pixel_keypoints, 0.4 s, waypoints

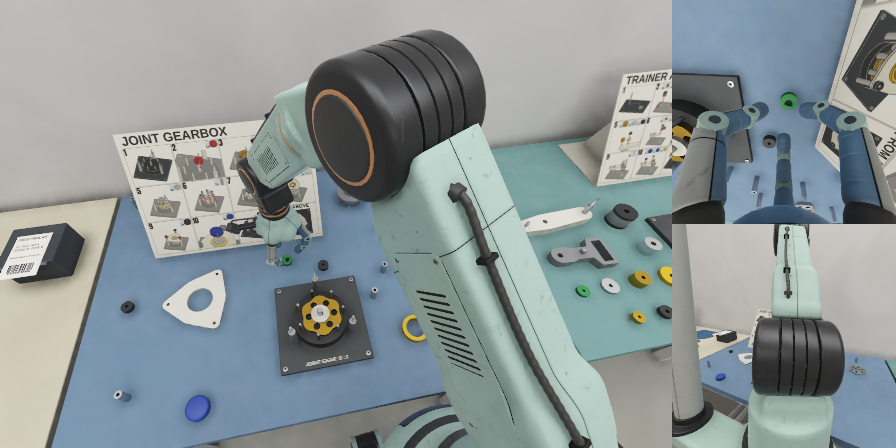R -118 62 751, 1 60 80, 30 -76 58, 41, tips 0 -29 147, 24 14 146, -25 14 146. Base. Camera 700, 0 -60 -80

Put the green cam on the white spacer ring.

R443508563444567555455534557t500500499i500500500m500500500 B500500500
